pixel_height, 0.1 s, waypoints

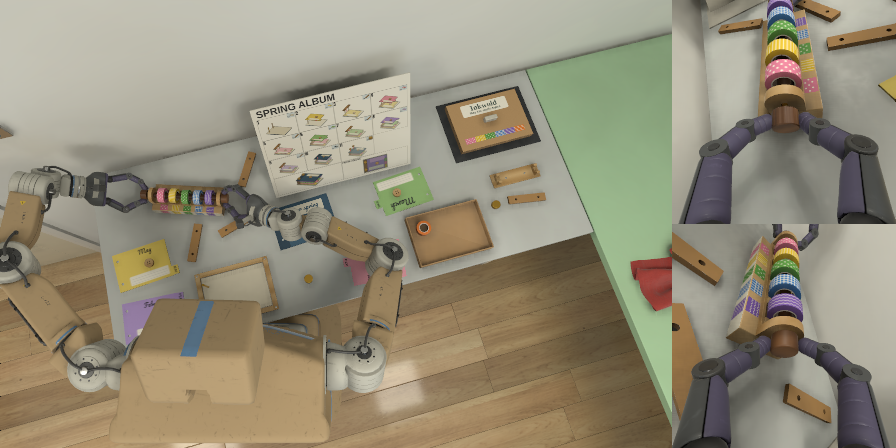R -303 1210 374, -83 38 41, 3 -70 71, 24, tips 0 -20 146, 0 21 146. L -545 1210 389, 79 61 8, -6 20 -98, 21, tips 0 21 145, 0 -17 145. Base. Camera 1264, 1 97 24, 100 -1 0

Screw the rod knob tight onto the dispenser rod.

R226198054499500501485t500503499i500495498 L143193054501499500485t500483493i500525488 B500501500
